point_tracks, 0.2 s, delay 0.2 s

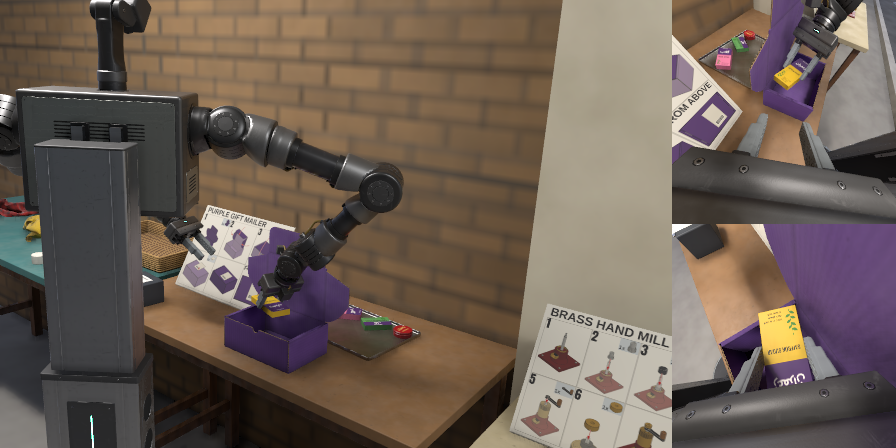R -184 216 1731, -38 60 70, 83 -10 54, 54. L -381 84 1813, 69 71 -15, -41 21 -89, 45. Base. Camera 787, 5 -97 -25
0: (283.2, 277.1, 1.647)
1: (257.1, 302.7, 1.711)
2: (280.9, 298.3, 1.751)
10: (177.5, 222.9, 1.831)
11: (197.6, 254.8, 1.784)
12: (211.0, 249.1, 1.842)
base: (0.000, 0.000, 0.000)

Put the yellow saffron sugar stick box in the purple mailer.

0: (285.7, 283.3, 1.646)
1: (261.2, 308.3, 1.713)
2: (281.7, 304.4, 1.748)
10: (177.6, 222.9, 1.831)
11: (197.6, 254.8, 1.784)
12: (211.0, 249.1, 1.842)
